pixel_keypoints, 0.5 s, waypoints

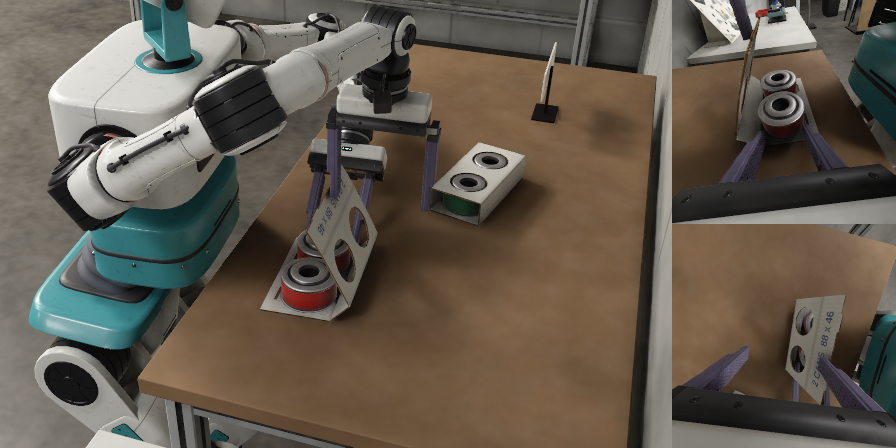R 67 -45 1342, -1 83 55, -97 -15 20, 128. L -7 21 1501, -19 93 -30, -97 -14 20, 68. Base. Camera 872, 1 -83 -56

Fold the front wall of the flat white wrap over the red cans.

R514370521560483520465461520 L508428504470520507520531507 B500500500
